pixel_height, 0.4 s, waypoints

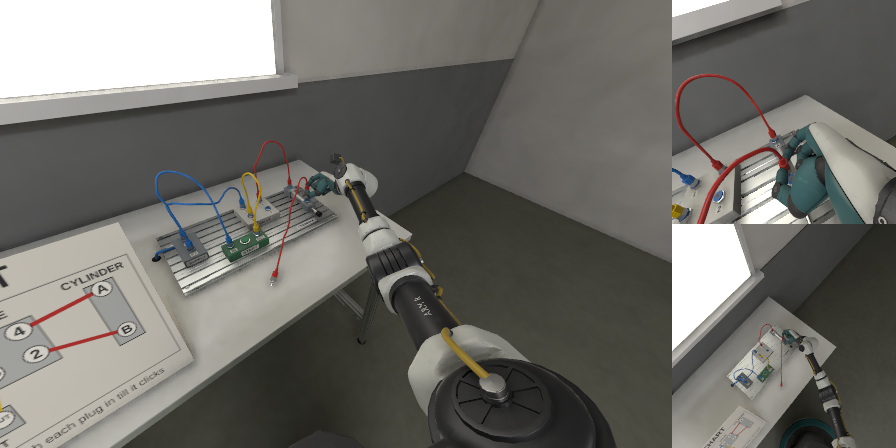R -70 484 724, -81 59 -5, -6 0 100, 4, tips 18 33 106, 19 59 108, 7 45 63, -10 43 56, -22 42 51. Base. Head -41 36. Camera 565, 5 65 76, 100 -7 0

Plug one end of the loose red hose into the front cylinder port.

R304192077502500496496t502511495i501488493m500499500r500500500l501499501 B500500500
